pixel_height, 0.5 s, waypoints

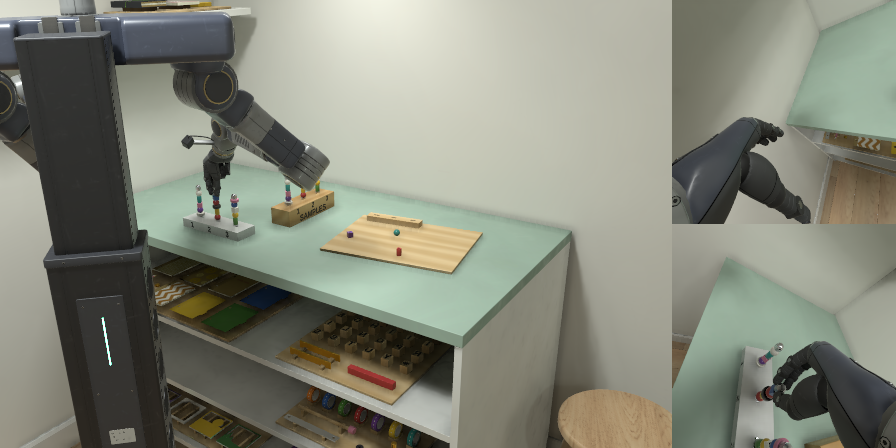R -352 562 1743, -1 100 0, -46 0 89, 6, tips 14 36 124, 24 56 126, 6 58 125, -10 43 56, -22 42 51. L -722 437 1651, 0 100 0, 17 0 -99, 96, tips 15 12 123, 21 -106 124, 4 -106 125, -13 -107 122, -28 -104 102. Base. Camera 683, -1 36 93, 100 2 0

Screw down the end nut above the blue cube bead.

R213190121500611499494t504510497i498494498m500494498r500499500l500500500 L062158246 B500500500
